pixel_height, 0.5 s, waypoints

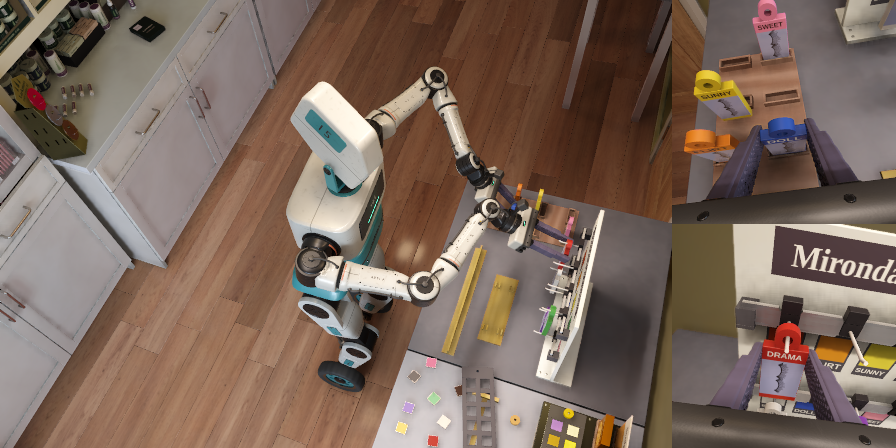R 455 1617 908, 85 41 -33, -36 0 -93, 51. L 367 1812 1178, 59 77 -24, -38 0 -93, 51. Base. Camera 1897, -11 83 54, 99 13 0

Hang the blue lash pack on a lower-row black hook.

R565249280500500500512 L512211085500500500497 B500500500
